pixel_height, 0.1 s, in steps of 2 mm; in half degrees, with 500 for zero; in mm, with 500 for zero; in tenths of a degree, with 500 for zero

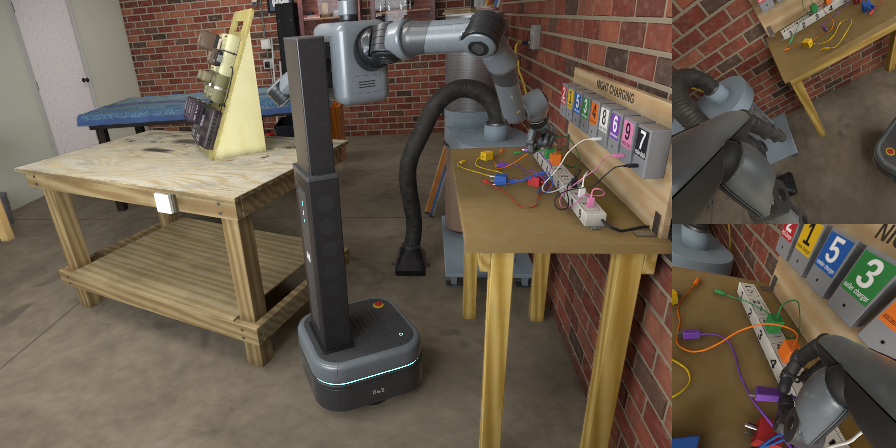R 639 470 1595, -11 98 16, 84 0 55, 0, tips 17 38 107, 24 53 109, 6 45 63, -14 43 57. L 2 327 2231, -18 98 -10, -98 -18 3, 71, tips 17 13 122, 29 -104 124, 6 -44 75, -13 -40 67. Base. Camera 1438, -3 39 92, 100 8 0

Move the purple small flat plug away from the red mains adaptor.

R535152488499485499500t501504498i500495498m500500500r500500500 L341096556t500500500i500498500m500500500r500500500 B500500500
